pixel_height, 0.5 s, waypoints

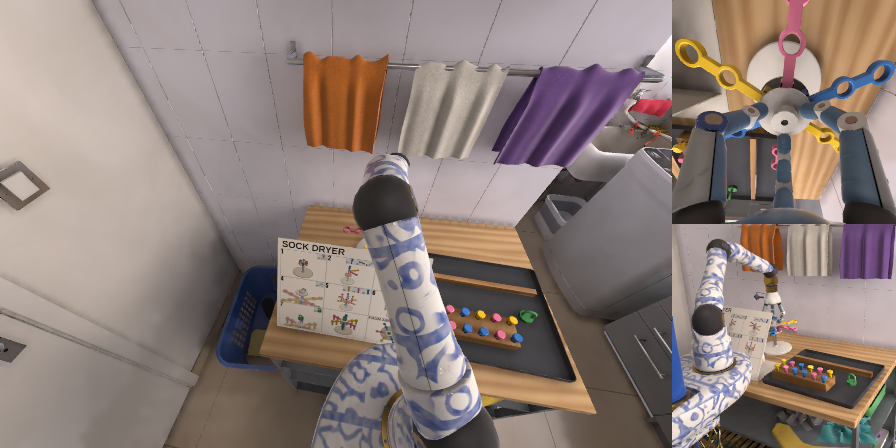R 159 637 556, 0 100 0, 55 0 84, 42, tips 0 -29 146, 25 15 146, -25 14 146. Base. Camera 797, 0 74 67, 100 0 0

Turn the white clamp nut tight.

R381227161500367500502t500500500i501500500m499501501
